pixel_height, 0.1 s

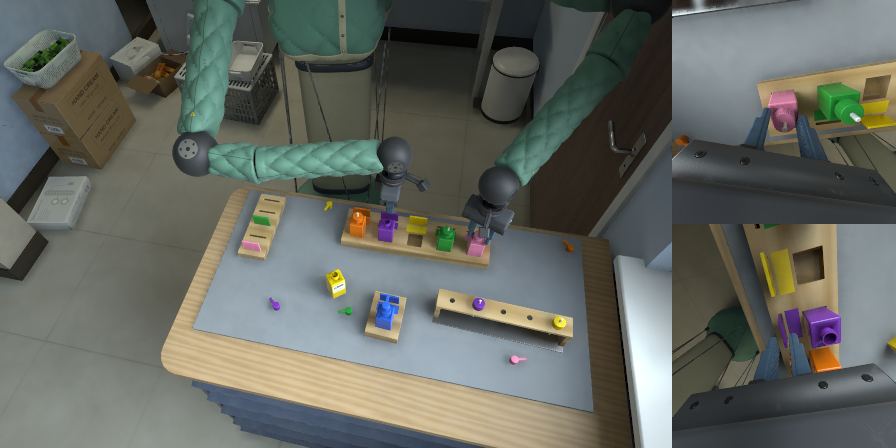R 98 1054 781, 0 100 0, -23 0 -97, 16. L 324 1048 670, 0 100 0, -82 0 57, 37. Base. Camera 1159, -4 82 57, 100 5 0

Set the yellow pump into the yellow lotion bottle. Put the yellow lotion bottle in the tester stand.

R386198157500508500500 L480232124500500500500 B500500500
